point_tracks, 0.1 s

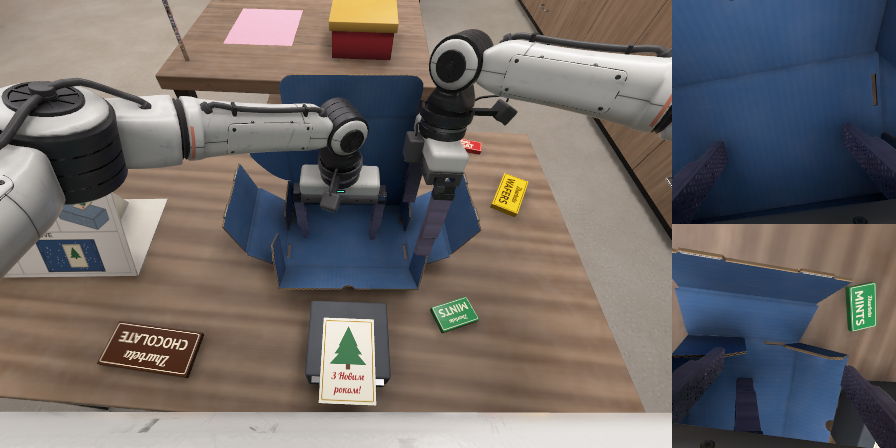R 141 -7 557, -5 74 67, -2 67 -74, 128. L 6 14 647, 0 57 82, -100 -2 1, 127. Base. Head 0 55. Camera 552, 0 -58 -82
0: (431.8, 159.3, 0.477)
1: (408.2, 193.7, 0.612)
2: (422.8, 249.3, 0.502)
10: (338.7, 191.7, 0.549)
11: (302.5, 229.1, 0.649)
12: (373.7, 230.8, 0.646)
base: (0.000, 0.000, 0.000)
head: (0.001, 0.959)

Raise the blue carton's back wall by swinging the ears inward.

0: (431.5, 161.4, 0.483)
1: (408.7, 197.2, 0.616)
2: (423.7, 251.0, 0.503)
10: (340.7, 185.6, 0.536)
11: (300.6, 224.2, 0.632)
12: (373.9, 227.2, 0.636)
